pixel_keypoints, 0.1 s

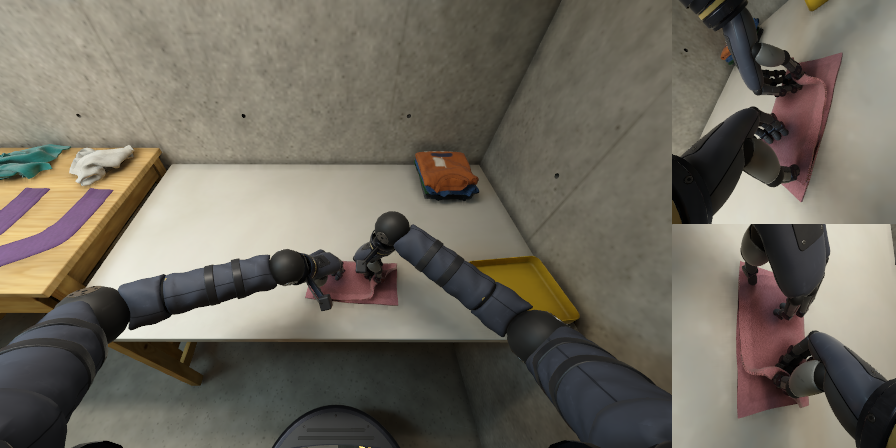R 107 149 724, 36 76 54, -68 -18 71, 4, tips 15 36 125, 21 56 126, 4 55 126, -12 49 122, -27 51 109. L -23 162 722, -6 61 79, -74 51 -44, 50, tips 15 -14 124, 21 -79 126, 4 -79 126, -12 -80 121, -28 -82 109. Base. Head 0 49. Camera 669, 0 -66 -75

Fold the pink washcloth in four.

R525532497538578510534575501t500503499i500499500m500499500r500500500l500500500 L492555504482596505499576500t501498500i500499499m500499500r500500500l499500500 B500500500
